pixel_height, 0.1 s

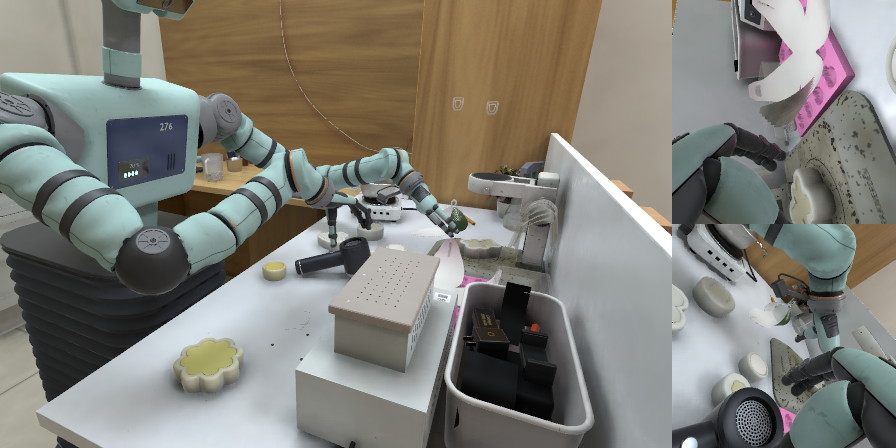R 34 292 759, 25 97 6, 77 -24 60, 78, tips 13 -6 105, 18 85 105, 3 85 105. L 266 312 862, 65 76 6, -16 6 98, 80, tips 13 7 104, 18 -86 105, 3 -86 105. Camera 395, 0 34 94, 100 -1 0

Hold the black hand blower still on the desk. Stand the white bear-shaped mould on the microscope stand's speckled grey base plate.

R341224123500500500500t500500500i500500500m500500500 L436222088500500501501t500500500i500500500m500499500
